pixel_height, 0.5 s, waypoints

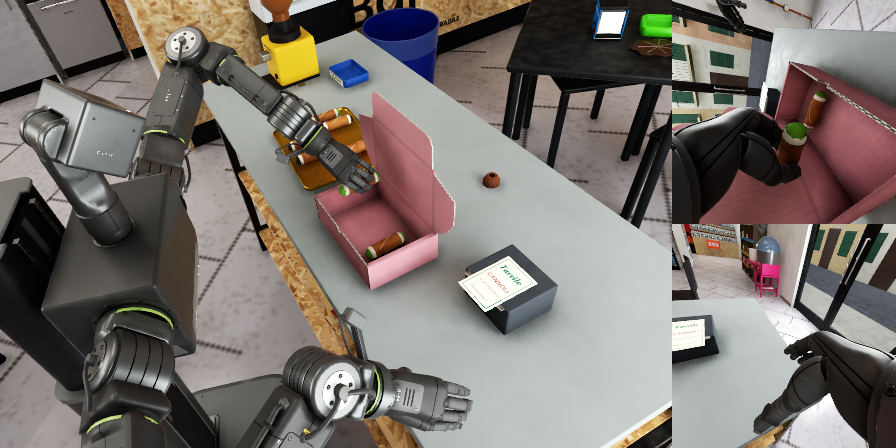R 42 652 323, 17 87 47, 94 0 -34, 81, tips 13 -10 103, 18 89 104, 3 90 105, -11 90 102, -24 88 86. L -40 688 805, 51 82 27, -46 -1 89, 25, tips 12 -19 105, 17 -56 105, 3 -56 105, -11 -51 102, -24 -52 92. Base. Camera 812, -9 70 71, 99 13 0

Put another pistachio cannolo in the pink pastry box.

R427385160500500500500t500500500i500500500m500500500r500500500l500500500 L368196121499501500485t499492499i500503499m500503499r500501500l500499500 B500500500
